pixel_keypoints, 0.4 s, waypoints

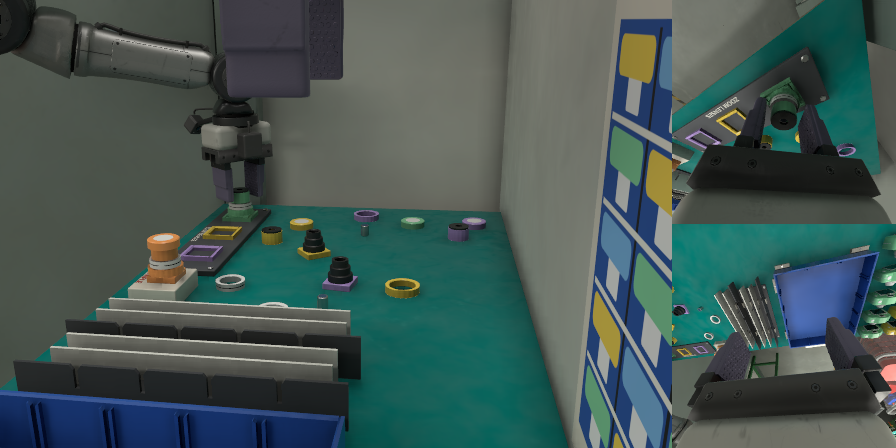R -23 -86 366, 1 96 29, -16 29 -95, 94. L -150 -53 1052, 1 96 28, 78 -19 60, 42. Base. Camera 302, -1 -96 -29

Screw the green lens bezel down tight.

R448062500 L399333499417446489390450510 B500500500
